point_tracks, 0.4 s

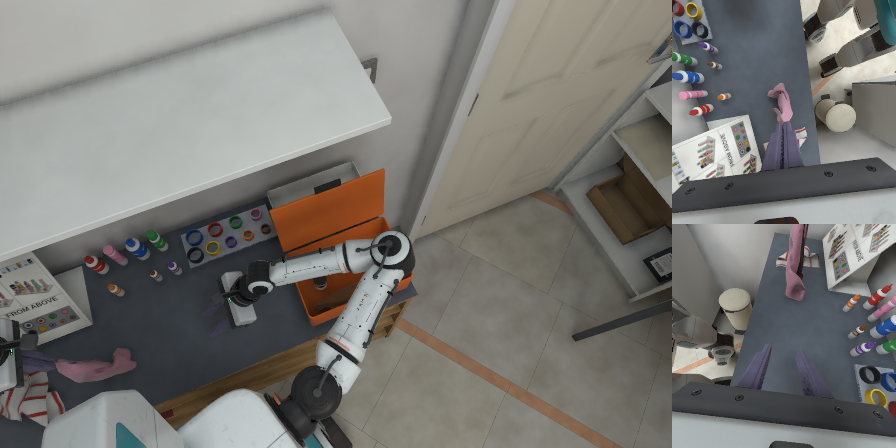R -323 256 1147, -60 53 60, -37 -85 37, 46. L -624 303 952, 0 40 92, 35 86 -38, 2. Base. Camera 1281, -1 -40 -91
0: (231.7, 302.1, 1.075)
1: (214.1, 333.5, 1.135)
2: (207.3, 309.8, 1.160)
10: (8.0, 356.4, 0.842)
11: (46.4, 368.3, 0.948)
12: (45.3, 358.4, 0.956)
base: (0.000, 0.000, 0.000)

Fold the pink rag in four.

0: (251.1, 303.3, 1.084)
1: (228.6, 335.9, 1.134)
2: (221.1, 311.1, 1.160)
10: (29.4, 347.9, 0.807)
11: (67.1, 361.4, 0.912)
12: (65.6, 350.9, 0.921)
